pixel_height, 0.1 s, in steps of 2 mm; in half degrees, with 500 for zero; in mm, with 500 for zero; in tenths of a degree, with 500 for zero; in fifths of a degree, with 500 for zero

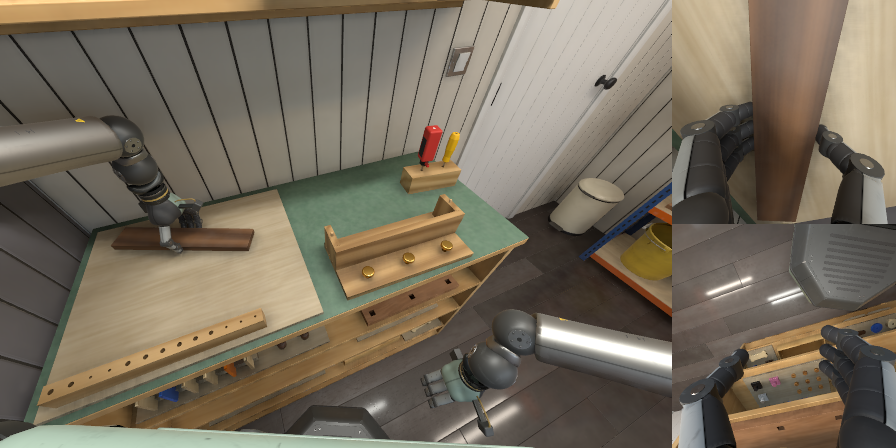R 288 742 115, 0 100 -1, -99 -1 -16, 83, tips 0 -51 145, 23 50 147, 0 49 147, -23 50 147. L -432 538 449, 0 100 0, -2 0 -100, 64, tips 0 43 145, 23 -39 147, 0 -39 147, -23 -39 147. Base. Head 2 47. Camera 1433, 0 73 68, 100 0 0

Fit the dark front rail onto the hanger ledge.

R448388345500500500501t500500500i500500500m500500500r500500500 L183234452500500500485t500469492i500519497m500519497r500519497 B500500500 E499500
